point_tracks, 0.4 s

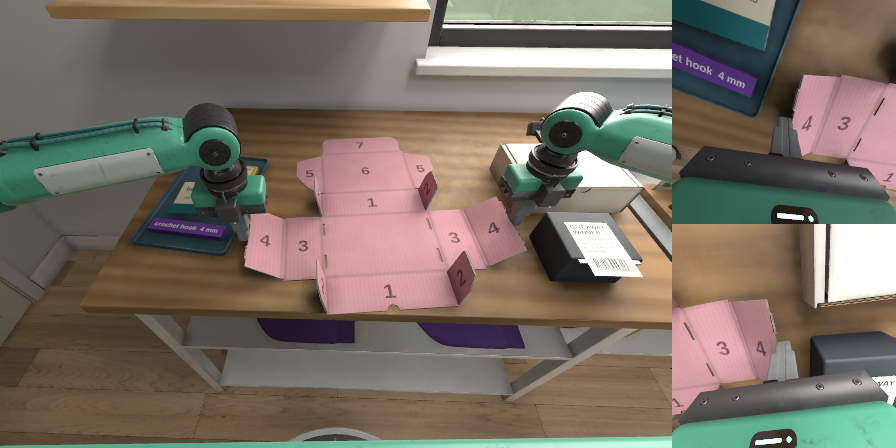R 353 -11 624, 1 65 76, 100 -6 4, 0. L -174 17 599, -1 67 75, 100 -5 5, 0. Base. Head -1 49. Camera 514, 0 -66 -75
0: (544.8, 169.4, 0.534)
1: (509.8, 217.5, 0.624)
2: (519.8, 216.9, 0.625)
10: (226.9, 183.8, 0.510)
11: (248.0, 231.8, 0.600)
12: (237.3, 232.4, 0.599)
base: (0.000, 0.000, 0.000)
head: (-0.012, 0.849)

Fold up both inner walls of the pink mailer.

0: (523.2, 141.5, 0.488)
1: (485.4, 197.8, 0.577)
2: (495.9, 197.7, 0.579)
10: (260.4, 152.5, 0.471)
11: (281.5, 208.3, 0.561)
12: (270.1, 209.3, 0.560)
